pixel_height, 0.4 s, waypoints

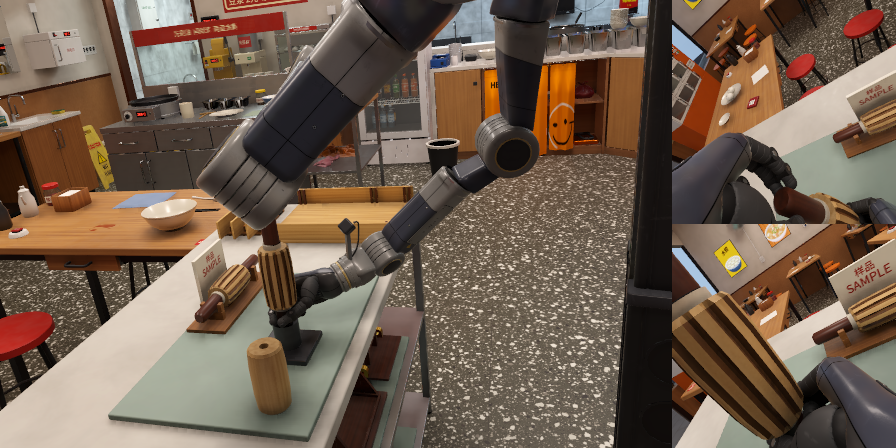R -163 499 861, -49 34 -80, -85 0 52, 0, tips 16 36 122, 17 53 124, 6 45 62, -10 43 56, -22 42 51. L -155 293 876, 0 100 -1, 100 0 -4, 22, tips 15 -25 124, 24 -64 125, 6 -61 126, -10 -40 66, -21 -39 60. Base. Camera 581, -4 36 93, 99 12 0

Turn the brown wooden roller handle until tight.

R277318082500500500500t500513495i501492497m500500500r500500500l501499500 L263208288500546500482t501489497i499506500m500503497r500500497l500500497
